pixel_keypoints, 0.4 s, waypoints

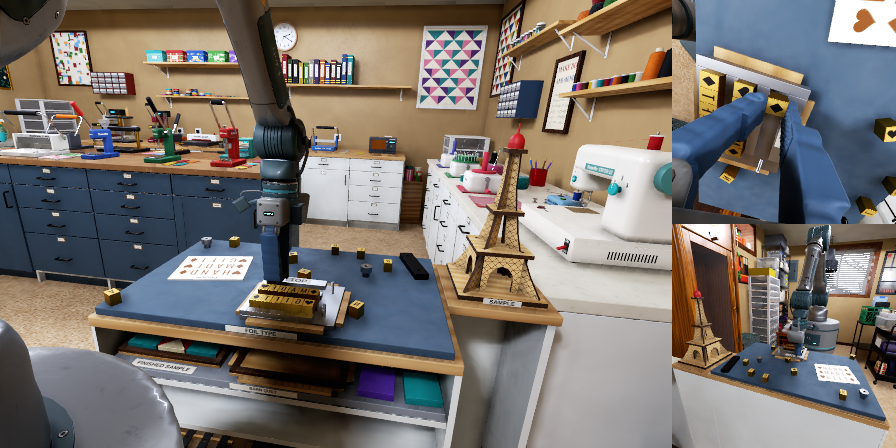R -109 93 660, -4 98 20, 16 -19 97, 21. Base. Camera 340, 3 -95 -30

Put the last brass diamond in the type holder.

R442482495438578506444568497 B500500500
